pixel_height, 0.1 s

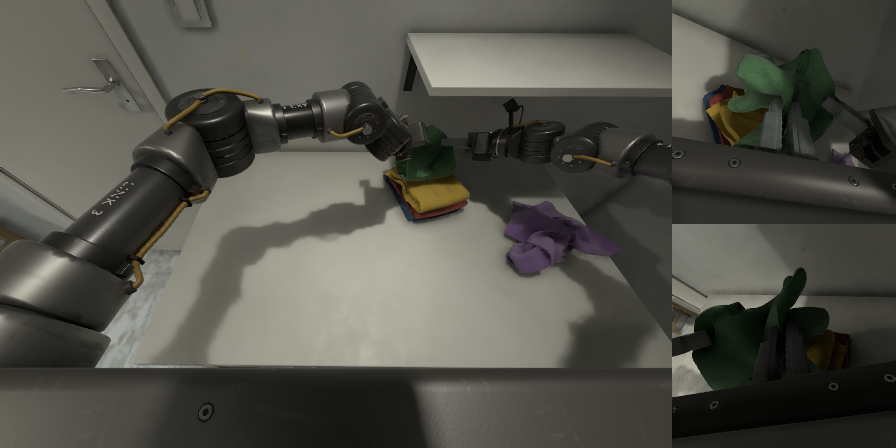R 314 420 582, -66 44 62, 76 38 53, 6. L 197 399 548, 48 57 67, 84 -51 -18, 6. Base. Head 0 54. Camera 574, 0 81 58, 100 0 0

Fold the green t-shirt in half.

R446142152497499501499 L408144171486502493501 E500500
